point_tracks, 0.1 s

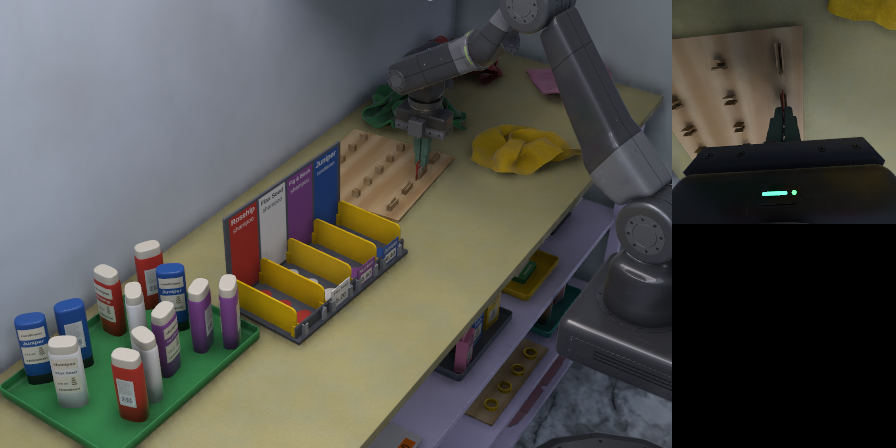R 182 -137 2205, 0 82 58, 87 28 -40, 2. Base. Camera 1212, 0 -82 -58
0: (423.6, 108.4, 2.135)
1: (416.2, 156.8, 2.209)
2: (425.4, 159.5, 2.200)
base: (0.000, 0.000, 0.000)

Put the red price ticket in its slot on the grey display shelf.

0: (424.0, 101.6, 2.125)
1: (416.8, 150.6, 2.199)
2: (425.4, 153.0, 2.191)
